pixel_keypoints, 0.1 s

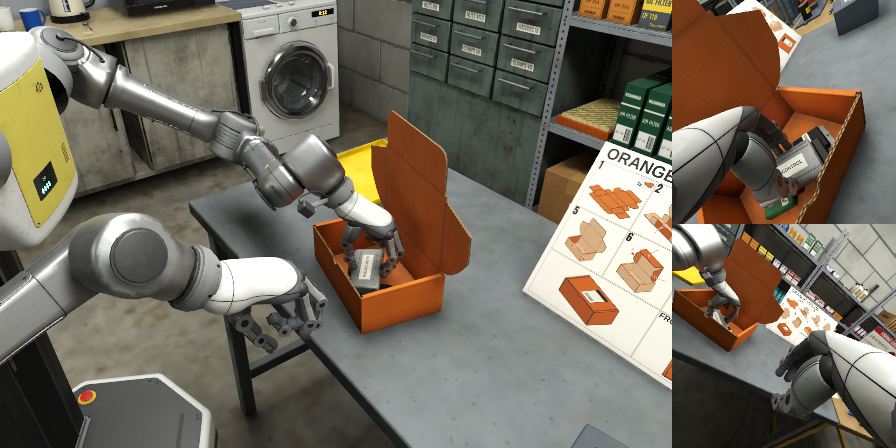R -61 131 650, 21 77 61, 88 -42 22, 26, tips 15 30 134, 25 71 136, 7 72 135, -11 44 72. L 64 79 1006, 1 83 56, -99 -8 13, 41, tips 13 -18 134, 26 -75 135, 6 -75 135, -11 -47 60. Base. Camera 667, -3 -84 -55

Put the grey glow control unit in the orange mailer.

R419553500433673501464649499t500500500m500500499r500500500 L534481501521561500546563502t503475494i499511497m500510497r500500500 B500500500
